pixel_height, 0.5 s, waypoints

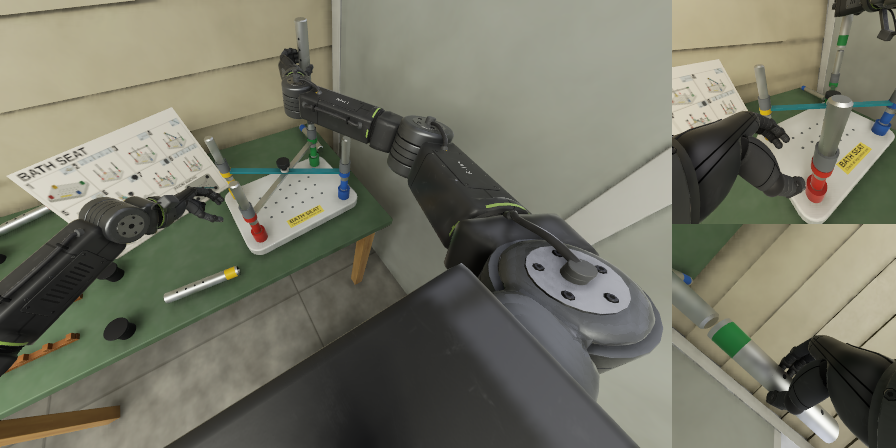R -90 268 721, 46 -2 89, -89 4 46, 25, tips 13 20 105, 18 57 105, 3 57 105, -10 57 102, -24 55 91. L -297 448 353, 58 79 19, 31 0 -95, 48, tips 12 -9 104, 20 -69 105, 5 -69 105, -8 -34 56, -18 -33 49. Base. Camera 652, 0 82 57, 100 0 0

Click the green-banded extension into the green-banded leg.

R304073365498500499485t499529489i499484495m501491496r500497499l500500500 L217208204t500500500i500500500m500500500r500500500l500500500 B500500500
